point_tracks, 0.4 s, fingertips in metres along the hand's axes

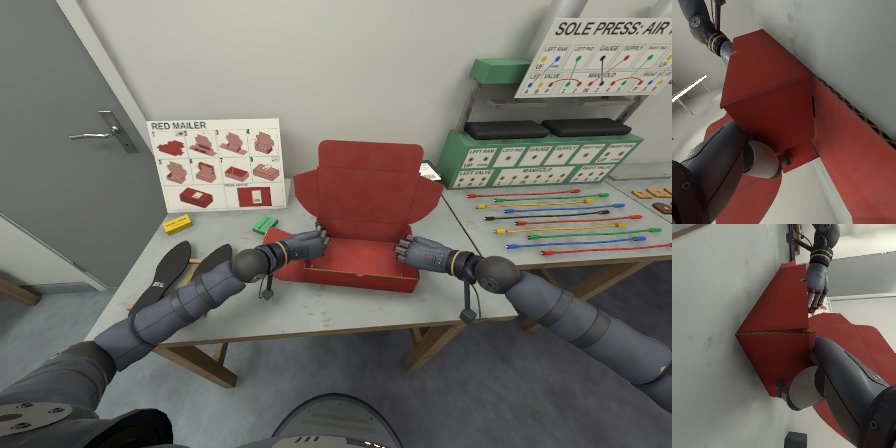R 204 86 631, -3 -4 100, -98 -20 -4, 14, tips 12 35 122, 21 64 124, 4 64 124, -13 63 121, -27 64 109. L -56 33 655, 14 -41 90, -99 -10 11, 0, tips 15 -42 123, 21 -53 126, 5 -54 124, -13 -47 121, -28 -49 110. Base. Head 6 46. Camera 545, 0 -70 -71
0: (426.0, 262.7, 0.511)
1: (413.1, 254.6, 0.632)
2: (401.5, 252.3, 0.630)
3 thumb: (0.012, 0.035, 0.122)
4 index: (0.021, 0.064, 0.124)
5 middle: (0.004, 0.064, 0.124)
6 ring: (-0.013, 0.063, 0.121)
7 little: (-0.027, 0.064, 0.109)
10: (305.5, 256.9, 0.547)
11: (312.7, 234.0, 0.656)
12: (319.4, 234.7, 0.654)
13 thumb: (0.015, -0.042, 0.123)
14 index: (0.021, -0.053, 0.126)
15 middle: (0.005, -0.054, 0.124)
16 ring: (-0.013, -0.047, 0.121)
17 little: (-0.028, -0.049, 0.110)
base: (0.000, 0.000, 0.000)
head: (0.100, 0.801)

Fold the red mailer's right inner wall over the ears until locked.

0: (416.3, 267.6, 0.543)
1: (407.8, 259.7, 0.662)
2: (400.9, 259.0, 0.663)
3 thumb: (0.018, 0.058, 0.112)
4 index: (0.021, 0.052, 0.121)
5 middle: (0.004, 0.060, 0.123)
6 ring: (-0.013, 0.059, 0.120)
10: (306.1, 259.0, 0.567)
11: (312.7, 238.5, 0.679)
12: (319.3, 239.3, 0.677)
13 thumb: (0.020, -0.071, 0.108)
14 index: (0.019, -0.032, 0.117)
15 middle: (0.004, -0.046, 0.120)
16 ring: (-0.013, -0.048, 0.122)
